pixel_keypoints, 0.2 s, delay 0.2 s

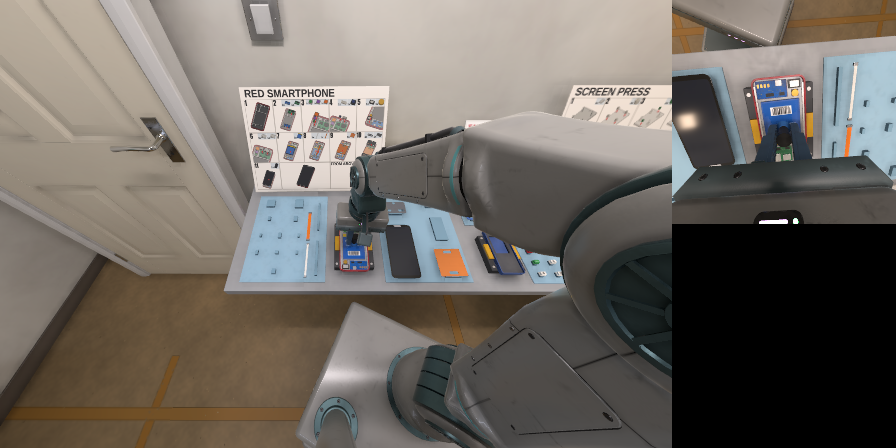R 48 41 582, -9 57 82, -100 -6 -7, 19. Base. Head 26 55. Camera 553, 0 -57 -82

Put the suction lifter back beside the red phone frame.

R520459524517504519509504522 B500500500
